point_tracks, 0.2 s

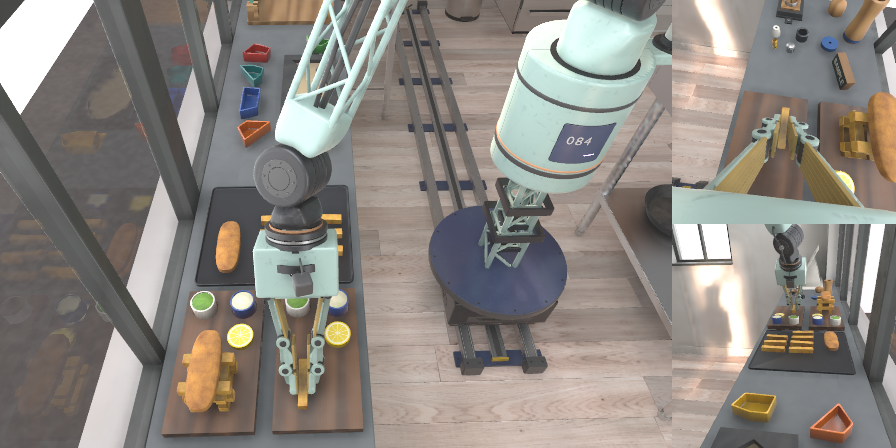R -54 246 767, 1 94 33, -100 2 -2, 15. Camera 793, 1 -64 -76
0: (298.8, 309.8, 0.727)
1: (312.3, 374.9, 0.767)
2: (290.8, 375.5, 0.766)

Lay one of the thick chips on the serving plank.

0: (299.4, 310.1, 0.727)
1: (314.6, 375.1, 0.768)
2: (288.7, 375.7, 0.767)
